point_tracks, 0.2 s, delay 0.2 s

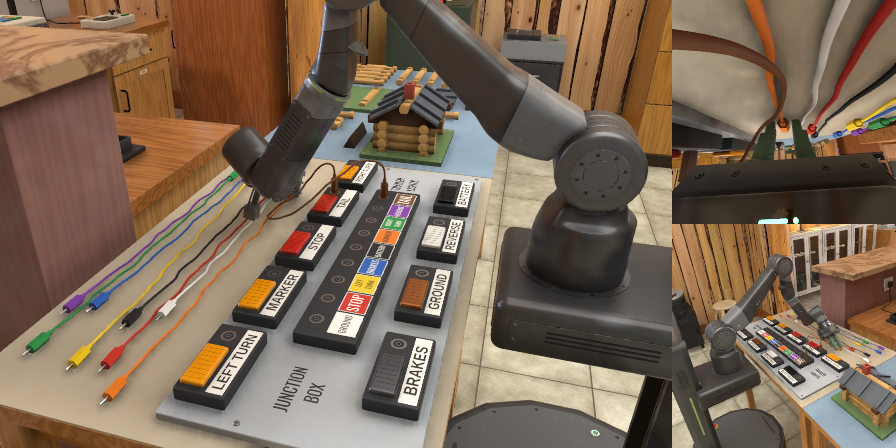R -99 -71 1247, 23 23 95, -95 -14 27, 21. Base. Camera 532, 0 -89 -46
0: (268.5, 171.6, 1.134)
1: (297.0, 190.6, 1.242)
2: (278.5, 188.1, 1.253)
base: (0.000, 0.000, 0.000)

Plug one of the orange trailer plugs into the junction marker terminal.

0: (268.7, 171.6, 1.134)
1: (292.3, 190.1, 1.245)
2: (283.4, 189.0, 1.250)
